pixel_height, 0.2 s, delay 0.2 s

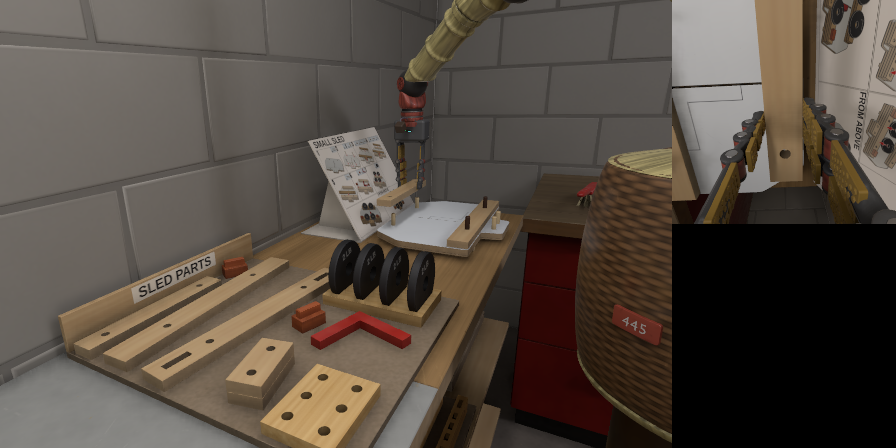R 213 265 1264, 0 100 0, -87 0 49, 39. Base. Camera 390, -1 29 96, 100 3 0

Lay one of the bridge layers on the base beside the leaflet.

R414187099501500500462 B500500500
